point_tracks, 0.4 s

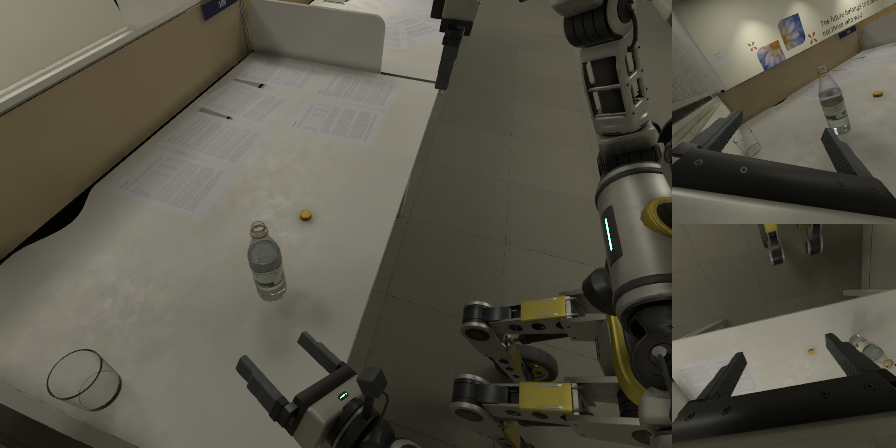R 197 -279 638, -1 66 75, -34 70 -63, 110. L -78 179 499, -73 -49 48, 55 0 83, 110. Camera 1442, 1 -66 -75
0: (465.8, -12.7, 0.548)
1: (451.4, 50.5, 0.679)
2: (440.9, 82.2, 0.598)
10: (342.1, 417.6, 0.441)
11: (307.4, 339.6, 0.553)
12: (242.2, 368.2, 0.444)

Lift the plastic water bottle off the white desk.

0: (465.8, -12.8, 0.549)
1: (451.4, 50.4, 0.679)
2: (440.9, 82.0, 0.598)
10: (345.1, 362.5, 0.539)
11: (310.6, 293.8, 0.629)
12: (256.3, 340.3, 0.535)
